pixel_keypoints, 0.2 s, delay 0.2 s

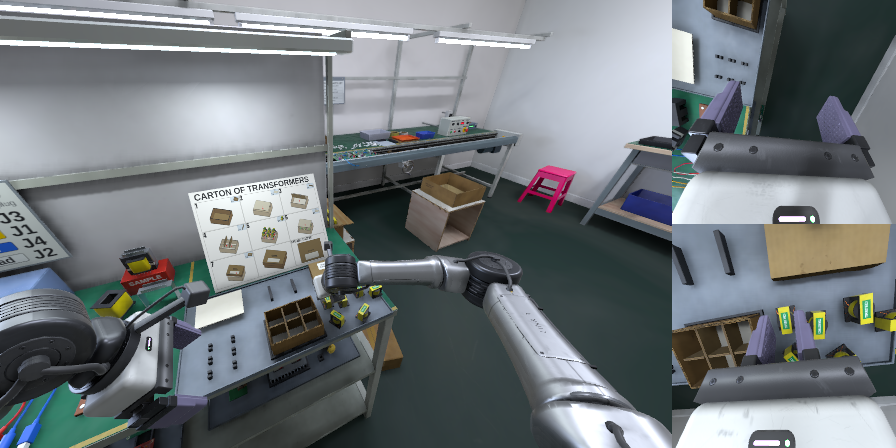R -24 191 657, -20 45 87, 92 -22 33, 26. L -217 212 325, 33 62 71, 49 53 -69, 94. Base. Camera 610, 0 -83 -55

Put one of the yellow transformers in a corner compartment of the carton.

R497584544482602536496595536 B500500500
